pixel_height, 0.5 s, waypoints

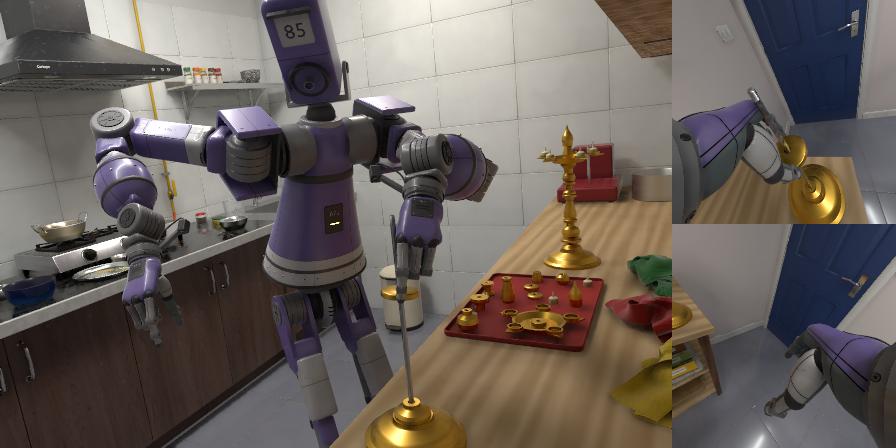R -353 333 892, 26 97 -2, -9 0 -100, 52, tips 15 1 124, 15 93 125, 7 43 75, -10 40 66. L 69 253 735, -24 97 -4, 10 7 99, 33, tips 18 -14 124, 18 -78 125, 7 -45 63, -10 -43 55. Base. Camera 505, -2 19 98, 99 12 0

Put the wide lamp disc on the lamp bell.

R167328172500500500499t500500501i500500500m500500500r500500500 L410366123500500500485t503462489i502537488m500500500r500500500 B500500500
